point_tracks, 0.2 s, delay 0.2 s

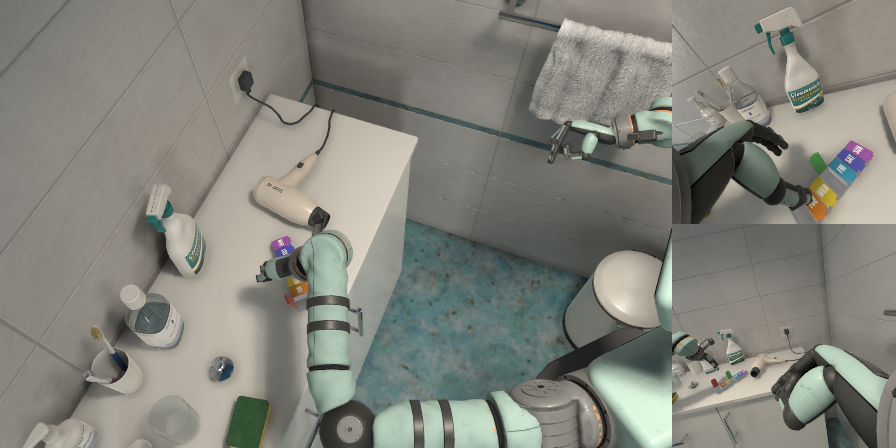R 410 -122 1116, -65 72 23, -65 -69 32, 0, tips 18 37 68, 15 40 104, 5 37 63. L -102 92 1188, 6 18 98, 98 -22 -2, 56, tips 13 -5 105, 18 -74 106, 3 -74 105. Camera 1195, -6 -49 -87
0: (600.1, 109.8, 1.088)
1: (556.0, 161.8, 1.113)
2: (547.9, 154.8, 1.119)
3: (0.018, 0.037, 0.068)
4: (0.015, 0.040, 0.104)
5: (0.005, 0.037, 0.063)
10: (274.6, 262.2, 1.070)
11: (302.6, 264.7, 1.188)
12: (265.7, 272.9, 1.189)
13: (0.013, -0.005, 0.105)
14: (0.018, -0.074, 0.106)
15: (0.003, -0.074, 0.105)

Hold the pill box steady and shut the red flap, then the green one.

0: (600.0, 109.4, 1.090)
1: (555.9, 161.3, 1.114)
2: (547.8, 154.4, 1.120)
3: (0.018, 0.038, 0.068)
5: (0.005, 0.036, 0.063)
10: (278.6, 222.8, 1.134)
11: (301.1, 241.1, 1.248)
12: (265.9, 251.8, 1.238)
15: (0.003, -0.075, 0.105)
